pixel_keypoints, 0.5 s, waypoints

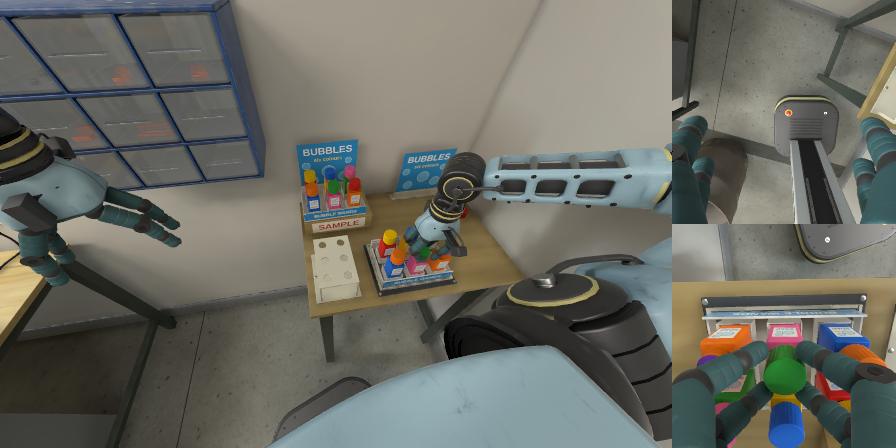R 215 66 549, 0 66 75, -99 12 -10, 19, tips 19 -19 131, 19 17 130, -19 16 130, -19 -16 130. L -306 33 316, 0 66 76, 89 -34 30, 112, tips 19 66 131, 19 -66 131, -19 -66 131, -19 66 131. Base. Camera 577, 0 -65 -76

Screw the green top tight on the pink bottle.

R604487494595533500579541489t500497501i500506500m500505501r500494501 L197431500335509500225561500 B500500500
